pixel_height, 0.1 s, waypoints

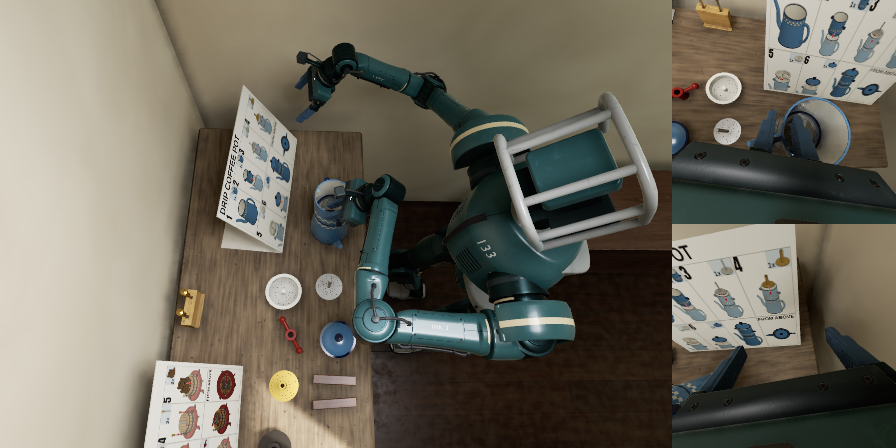R -46 1004 788, -57 82 -4, -6 0 100, 110. L 46 1007 440, -60 79 9, 16 1 99, 22. Base. Camera 1250, 6 93 37, 100 -6 0

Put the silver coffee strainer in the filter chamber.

R299101247500500501500 L332236228498518491508 B500500500
